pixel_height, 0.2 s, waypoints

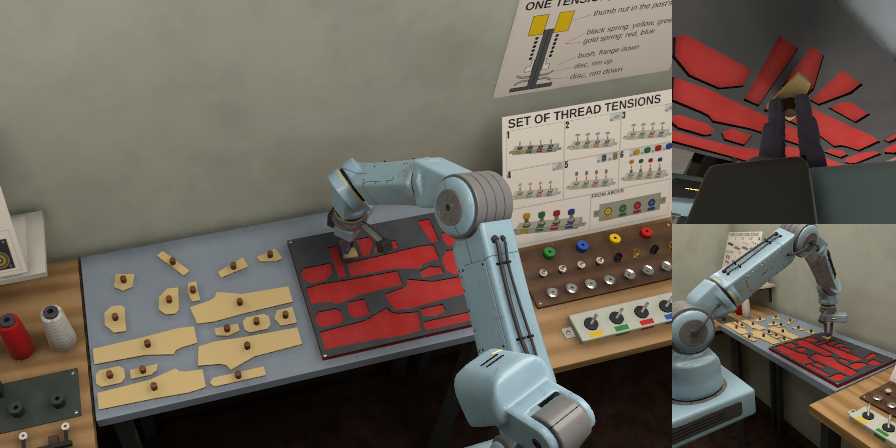R 89 1289 981, 0 100 -1, 48 1 88, 10. Base. Camera 1343, 4 78 63, 100 -5 0

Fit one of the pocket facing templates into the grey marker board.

R349241049501488500490
